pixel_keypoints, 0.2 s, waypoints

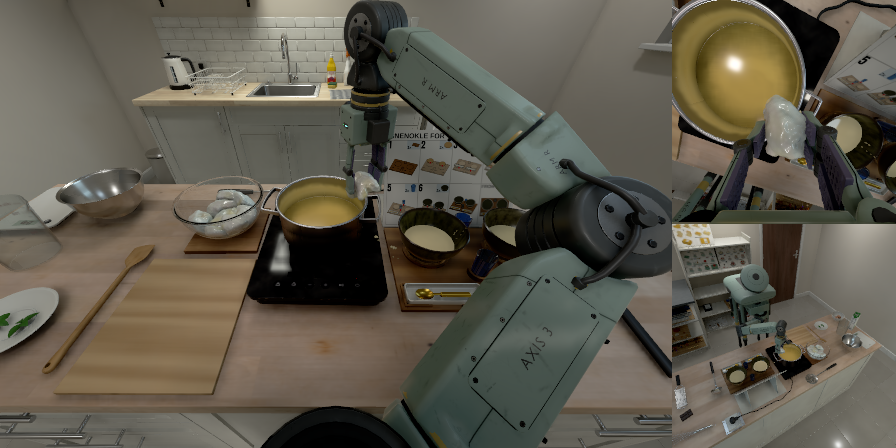R 55 -86 509, -1 76 65, 92 -24 30, 43. Base. Head 0 40. Camera 458, 0 -76 -64

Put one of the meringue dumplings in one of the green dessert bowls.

R561357494540449497563440492 B500500500
